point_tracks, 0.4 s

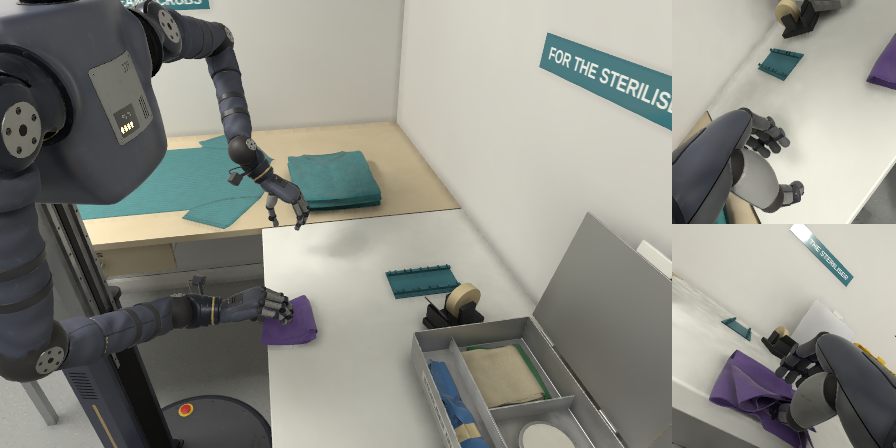R -123 207 1003, 71 52 48, 69 -65 -31, 28, tips 12 23 125, 21 66 125, 4 66 125, -13 66 122, -28 68 109. L -131 -1 1184, 1 83 56, -98 -11 19, 45, tips 15 -17 124, 21 -77 125, 4 -76 125, -12 -77 121, -28 -80 109. Base. Camera 1611, -1 -83 -56
0: (237.1, 291.0, 0.946)
1: (273.5, 321.1, 1.011)
2: (287.4, 308.5, 0.996)
3: (0.012, 0.023, 0.125)
4: (0.021, 0.066, 0.125)
5: (0.004, 0.066, 0.125)
6: (-0.013, 0.066, 0.122)
7: (-0.028, 0.068, 0.109)
10: (282.3, 182.7, 1.117)
11: (274.3, 221.1, 1.190)
12: (297.4, 223.8, 1.178)
13: (0.015, -0.017, 0.124)
14: (0.021, -0.077, 0.125)
15: (0.004, -0.076, 0.125)
16: (-0.012, -0.077, 0.121)
17: (-0.028, -0.080, 0.109)
base: (0.000, 0.000, 0.000)

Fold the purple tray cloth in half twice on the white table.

0: (233.8, 287.0, 0.952)
1: (269.6, 317.6, 1.017)
2: (284.4, 304.1, 1.001)
3: (0.014, 0.020, 0.125)
10: (282.2, 182.7, 1.117)
11: (274.3, 221.1, 1.190)
12: (297.4, 223.8, 1.178)
14: (0.021, -0.076, 0.125)
